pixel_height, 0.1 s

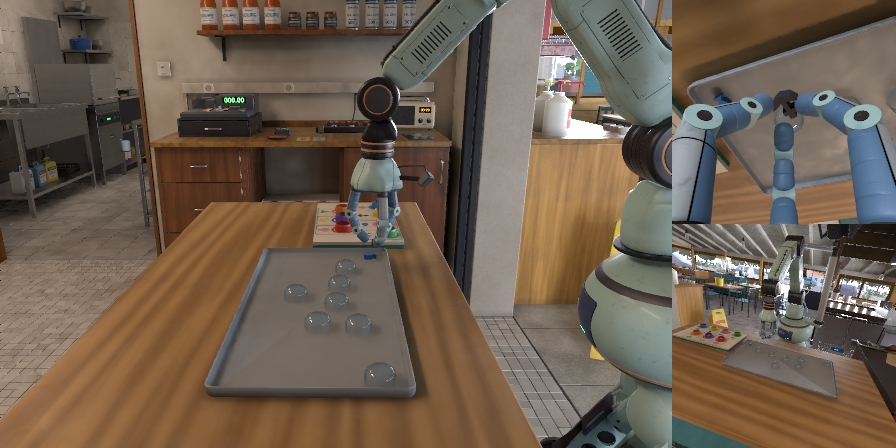R 72 308 919, -1 100 -1, -75 -1 -66, 21, tips 0 -19 147, 17 10 146, -16 9 146. Base. Camera 389, 0 30 96, 100 1 0

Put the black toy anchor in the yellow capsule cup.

R375229081500546500499t500501500i500499500m500500500
